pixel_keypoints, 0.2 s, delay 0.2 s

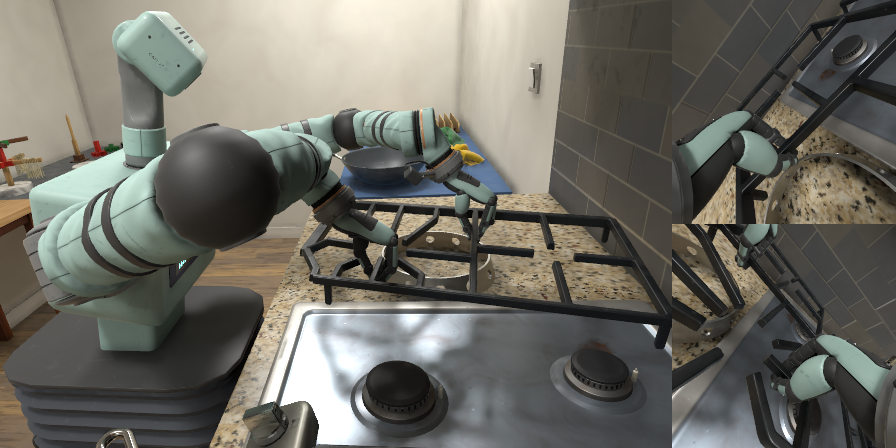R 61 80 669, 7 92 38, 95 5 -30, 0, tips 13 35 103, 17 42 104, 4 37 103. L 240 19 781, 7 92 39, -95 -5 30, 0, tips 13 -35 104, 18 -43 106, 3 -37 103. Base. Camera 547, -7 -92 -38

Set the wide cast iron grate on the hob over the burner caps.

R543497364539622373554623374t506530482i499479488m500494496 L648428400636536406649536408t505469482i497524486m501506496 B500500500
